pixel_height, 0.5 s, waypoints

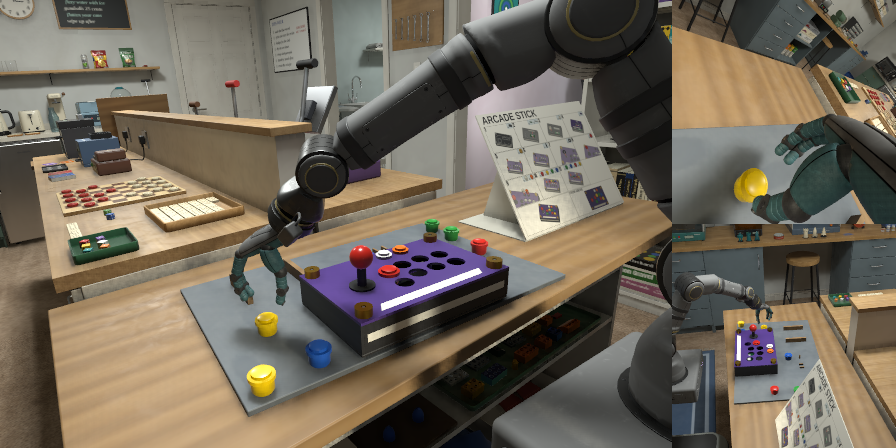R -124 285 557, 0 100 0, -91 0 42, 44, tips 13 11 104, 20 67 105, 5 68 105. Base. Camera 358, -2 31 95, 100 6 0

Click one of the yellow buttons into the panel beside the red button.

R265316034501500500490t500508500i500495500m500495500 B500500500
